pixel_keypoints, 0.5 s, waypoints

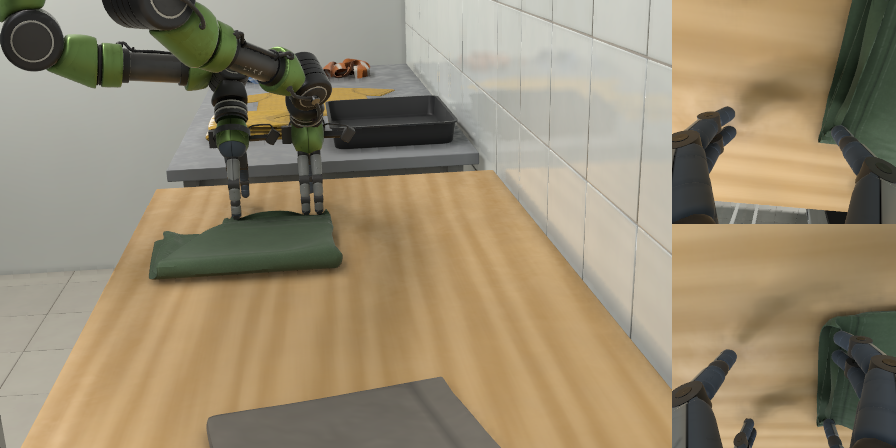R -46 -52 1674, 5 94 33, 6 32 -94, 106, tips 0 -62 145, 12 61 146, -12 61 146. L -180 -44 1674, 5 94 33, 6 32 -94, 106, tips 0 62 146, 12 -61 147, -12 -61 147. Base. Camera 500, -5 -95 -31

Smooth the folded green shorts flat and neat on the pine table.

R470360508472441507475470510t500500500i500500500m500500500 L397367509401476511404447508t500499500i500500499m500500500 B500500500
